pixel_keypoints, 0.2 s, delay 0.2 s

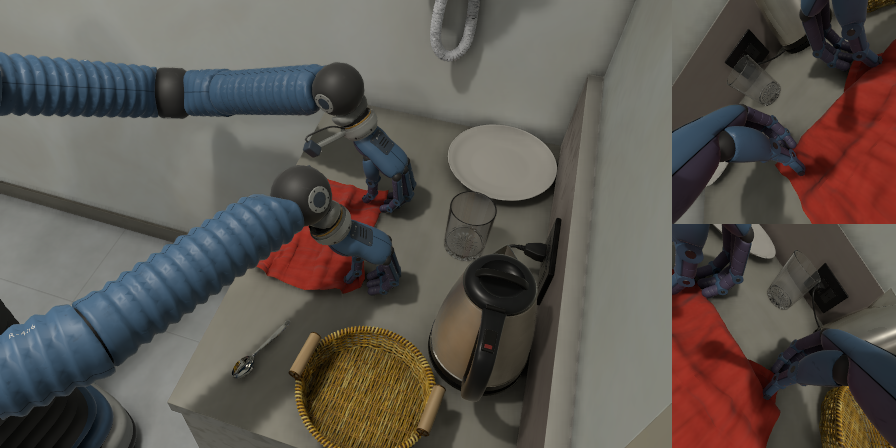R 42 91 1012, -4 64 77, 100 7 0, 22, tips 15 23 144, 23 60 142, 6 60 142, -11 61 137. L 76 -45 1125, -4 62 78, -89 -38 26, 23, tips 15 -22 145, 23 -60 142, 6 -61 142, -11 -62 137. Camera 1613, -1 -64 -77

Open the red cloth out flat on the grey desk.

R529513502513578502534580502t500504500i500496500m500496500r500496500 L546397502531459501548469502t500496500i500503500m500504500r500503500
